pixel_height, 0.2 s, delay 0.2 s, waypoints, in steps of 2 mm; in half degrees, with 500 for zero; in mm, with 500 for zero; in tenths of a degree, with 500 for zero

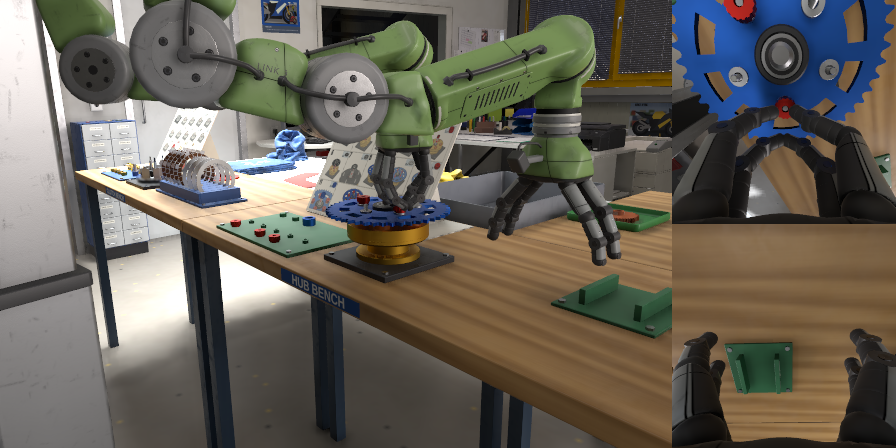R 291 221 730, 1 100 0, -60 1 80, 126, tips 19 -81 143, 18 80 143, -18 81 143, -18 -81 143. L 113 200 937, 0 100 1, 97 0 23, 10, tips 20 12 144, 18 -13 145, -18 -5 145, -18 4 145. Base. Camera 1183, -1 25 97, 100 3 0

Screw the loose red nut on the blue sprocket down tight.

R549242480500500501500t500499500i500501500m500500500r500500500 L401204488499513500490t499491497i500518493m500511493r500489493 B500500500
